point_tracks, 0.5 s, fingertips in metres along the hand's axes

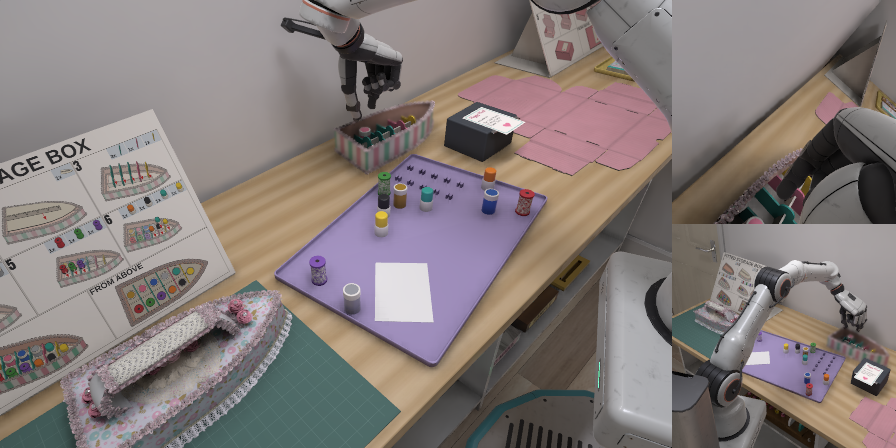R 65 -268 1045, 7 75 66, 59 -56 58, 22, tips 21 37 176, 22 97 178, 9 62 104, -14 57 93, -31 57 83. Base. Camera 570, -5 -77 -64
0: (362.0, 53.4, 0.966)
1: (358.2, 109.4, 1.033)
2: (368.4, 101.8, 1.057)
3 thumb: (0.021, 0.037, 0.176)
4 index: (0.022, 0.097, 0.178)
5 middle: (0.009, 0.062, 0.104)
6 ring: (-0.014, 0.057, 0.093)
7 little: (-0.031, 0.057, 0.083)
base: (0.000, 0.000, 0.000)

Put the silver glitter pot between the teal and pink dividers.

0: (359.1, 61.4, 0.869)
1: (355.4, 122.7, 0.936)
2: (366.7, 114.0, 0.961)
3 thumb: (0.021, 0.036, 0.176)
4 index: (0.021, 0.096, 0.178)
5 middle: (0.009, 0.062, 0.105)
6 ring: (-0.014, 0.057, 0.094)
7 little: (-0.030, 0.056, 0.084)
